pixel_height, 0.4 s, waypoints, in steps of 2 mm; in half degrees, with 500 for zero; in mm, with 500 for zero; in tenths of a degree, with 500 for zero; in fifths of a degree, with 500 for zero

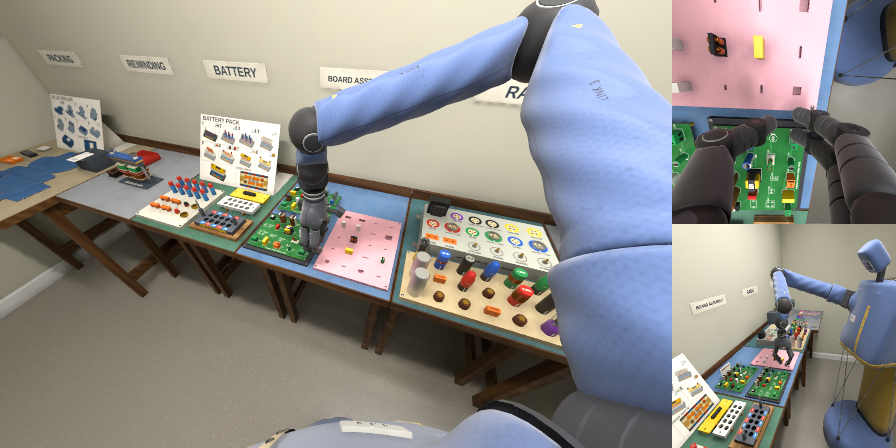R -60 533 482, -1 100 -1, -35 -2 -94, 18, tips 0 -21 176, 15 20 178, -15 19 178. Base. Head -7 43. Camera 1423, 0 68 73, 100 0 0

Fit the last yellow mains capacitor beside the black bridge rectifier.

R348242441501499499499t500501500i500500500 B500500500 E501500
